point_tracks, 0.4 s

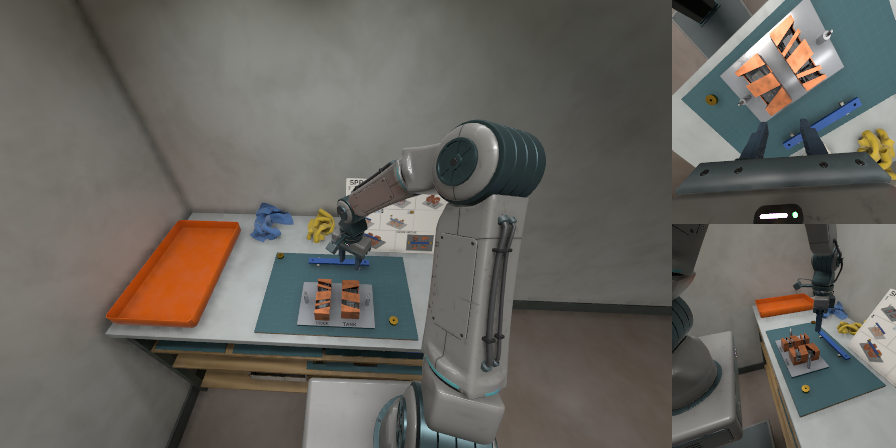R 44 122 781, 0 73 68, -83 -39 41, 45. Base. Camera 1594, 0 -73 -69
0: (350.7, 234.8, 0.699)
1: (357.7, 265.8, 0.767)
2: (340.3, 256.6, 0.794)
base: (0.000, 0.000, 0.000)

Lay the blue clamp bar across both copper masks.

0: (347.1, 219.5, 0.775)
1: (348.0, 251.8, 0.835)
2: (343.9, 238.0, 0.881)
